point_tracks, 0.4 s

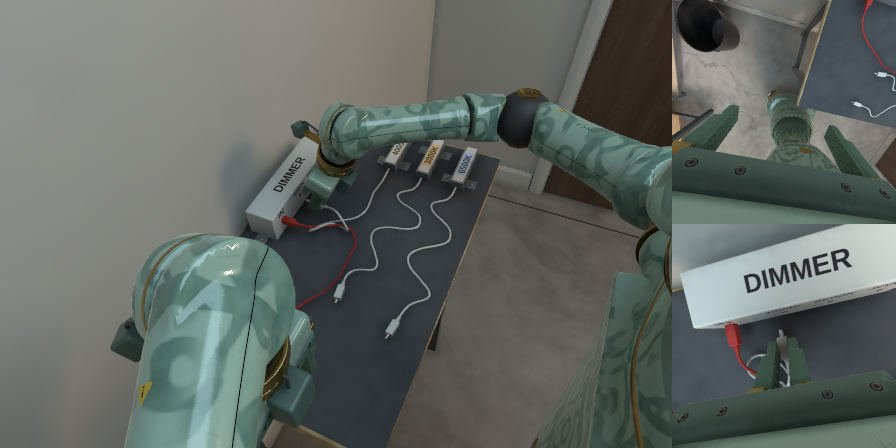R -36 -46 954, -26 50 83, 44 -70 56, 12. L -57 177 445, 6 64 77, 43 -71 55, 110. Base. Camera 743, -7 -64 -77
0: (332.5, 162.5, 0.855)
1: (312.7, 205.0, 0.945)
2: (320.2, 194.1, 0.963)
10: (245.2, 363.6, 0.352)
11: (305.4, 356.4, 0.481)
12: (233.4, 491.3, 0.409)
base: (0.000, 0.000, 0.000)

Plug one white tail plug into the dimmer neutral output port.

0: (328.1, 158.8, 0.865)
1: (310.4, 199.2, 0.959)
2: (315.1, 192.4, 0.970)
10: (245.4, 363.7, 0.352)
11: (305.5, 356.5, 0.480)
12: (233.5, 491.4, 0.408)
